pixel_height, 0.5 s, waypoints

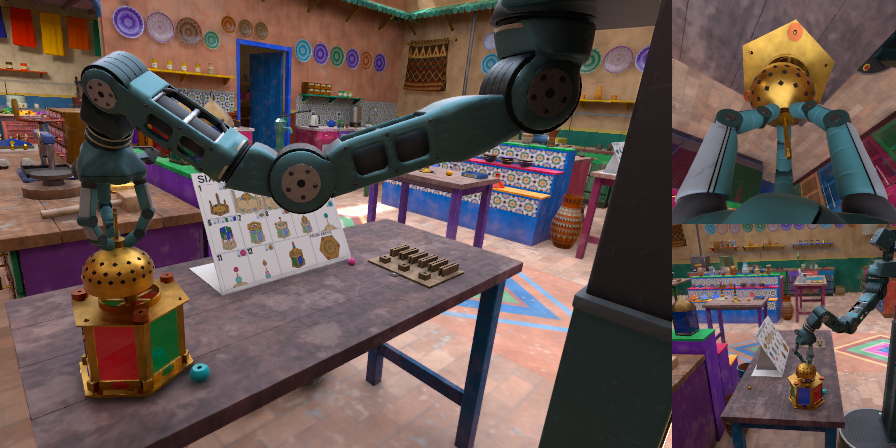R -333 222 597, 0 100 0, 71 0 -70, 16, tips 0 -14 151, 14 8 152, -16 9 152. Base. Camera 466, 2 29 96, 100 -6 0

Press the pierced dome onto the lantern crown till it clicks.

R117241238500500500485t500517491i472489481m529488480 B500500500
